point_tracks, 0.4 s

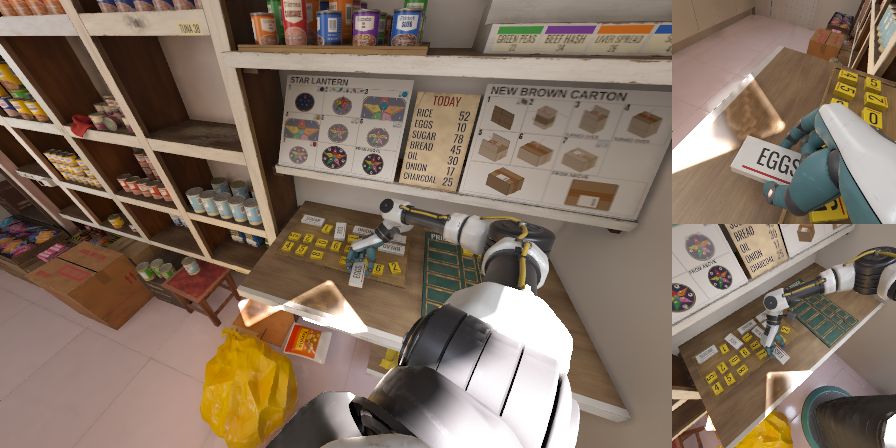R 74 156 745, -13 97 22, -97 -17 17, 25, tips 15 19 124, 15 74 125, 6 45 63, -10 43 55, -22 42 51. Base. Head -45 40. Camera 660, 0 -76 -65
0: (362.8, 235.5, 0.719)
1: (363.9, 271.4, 0.741)
2: (350.6, 268.6, 0.749)
3: (0.015, 0.019, 0.124)
4: (0.015, 0.074, 0.125)
5: (0.006, 0.045, 0.063)
6: (-0.010, 0.043, 0.055)
7: (-0.022, 0.042, 0.051)
base: (0.000, 0.000, 0.000)
head: (-0.785, 0.699)

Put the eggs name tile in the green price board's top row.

0: (363.0, 235.7, 0.718)
1: (361.8, 271.1, 0.742)
2: (353.0, 269.2, 0.747)
3: (0.016, 0.031, 0.122)
4: (0.017, 0.062, 0.123)
5: (0.006, 0.044, 0.063)
6: (-0.011, 0.044, 0.055)
base: (0.012, -0.014, -0.102)
